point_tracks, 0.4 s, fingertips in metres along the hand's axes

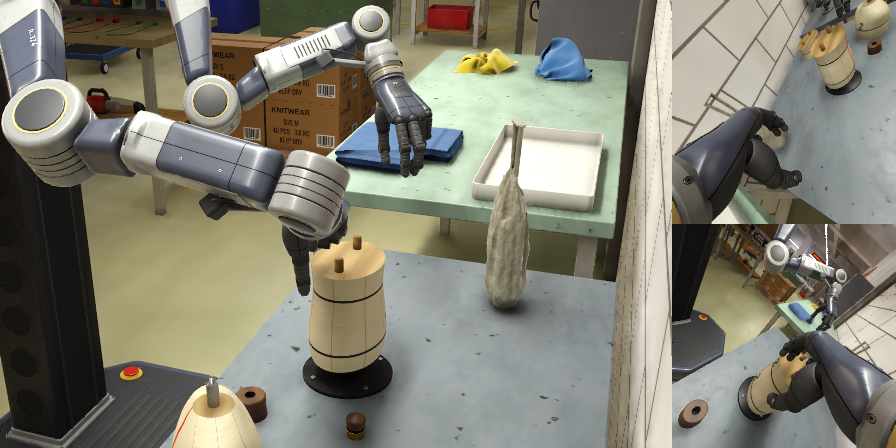R -40 50 1047, 1 75 66, 0 -66 75, 62, tips 14 9 124, 24 85 126, 6 85 125, -10 41 66, -21 39 59. L 103 -103 1392, 4 95 32, -42 -27 86, 66, tips 15 -6 124, 24 -87 126, 6 -87 125, -10 -40 66, -21 -39 60. Base. Camera 659, 0 -92 -39
0: (300.3, 188.1, 0.968)
1: (302.4, 285.5, 1.016)
2: (304.5, 240.5, 1.078)
3 thumb: (0.014, 0.009, 0.124)
4 index: (0.024, 0.085, 0.126)
5 middle: (0.006, 0.085, 0.125)
6 ring: (-0.010, 0.041, 0.066)
7 little: (-0.021, 0.039, 0.059)
10: (395.1, 90.3, 1.353)
11: (384.2, 156.6, 1.429)
12: (409.3, 167.3, 1.355)
13 thumb: (0.015, -0.006, 0.124)
14 index: (0.024, -0.087, 0.126)
15 middle: (0.006, -0.087, 0.125)
16 ring: (-0.010, -0.040, 0.066)
17 little: (-0.021, -0.039, 0.060)
base: (0.000, 0.000, 0.000)

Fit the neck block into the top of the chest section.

0: (252.4, 225.5, 0.993)
1: (261.6, 328.4, 1.010)
2: (248.3, 295.2, 1.080)
3 thumb: (0.015, 0.009, 0.124)
4 index: (0.024, 0.086, 0.126)
5 middle: (0.006, 0.086, 0.125)
10: (395.2, 90.5, 1.353)
11: (384.2, 156.7, 1.429)
12: (409.3, 167.5, 1.354)
14 index: (0.024, -0.088, 0.126)
15 middle: (0.006, -0.088, 0.125)
17 little: (-0.021, -0.040, 0.060)
